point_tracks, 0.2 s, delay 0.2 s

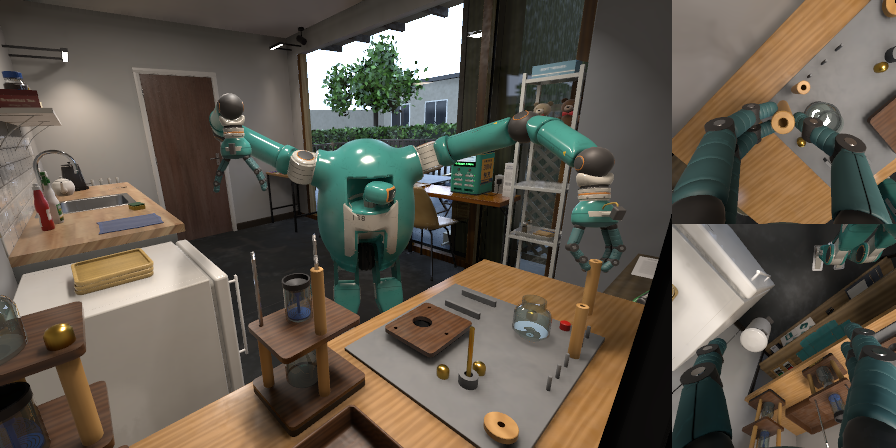R -296 -116 1007, 4 96 28, 100 -5 2, 126, tips 0 -75 146, 12 74 147, -12 74 147. L 594 93 747, 1 100 0, -99 1 14, 15, tips 0 17 145, 12 -15 146, -12 -15 146. Base. Camera 1315, -5 -96 -28
0: (234.6, 146.0, 0.973)
1: (215.8, 186.8, 1.006)
2: (263.2, 184.6, 1.009)
3: (0.000, -0.075, 0.146)
4: (0.012, 0.074, 0.147)
5: (-0.012, 0.074, 0.147)
10: (593.0, 211.5, 0.747)
11: (584.9, 263.6, 0.749)
12: (601.7, 263.7, 0.744)
13: (0.000, 0.017, 0.145)
14: (0.012, -0.015, 0.146)
15: (-0.012, -0.015, 0.146)
base: (0.000, 0.000, 0.000)

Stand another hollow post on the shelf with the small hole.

0: (234.6, 145.7, 0.973)
1: (215.8, 186.5, 1.005)
2: (263.1, 184.3, 1.009)
10: (580.4, 174.5, 0.729)
11: (575.4, 228.0, 0.732)
12: (585.4, 228.0, 0.729)
13: (0.000, 0.008, 0.142)
14: (0.012, -0.008, 0.144)
15: (-0.012, -0.007, 0.144)
